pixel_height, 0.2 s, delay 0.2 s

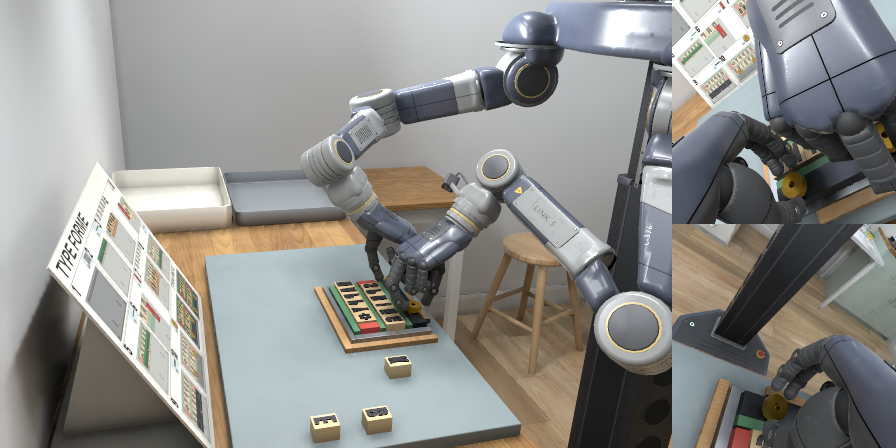R 110 449 969, 2 100 -1, 100 -2 3, 28, tips 15 25 124, 24 68 125, 6 68 125, -10 40 66, -22 39 59. L 137 447 873, -6 100 -2, 94 7 32, 28, tips 15 -25 125, 24 -68 125, 6 -68 125, -10 -40 66, -22 -39 59. Base. Camera 518, 1 35 94, 100 -3 0

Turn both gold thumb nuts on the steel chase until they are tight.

R391275064501454501499t500500500i500500500m500500500r500500500l501500500 L414302063499489500501t500500500i500500500m500500500r500500500l501500500 B500500500
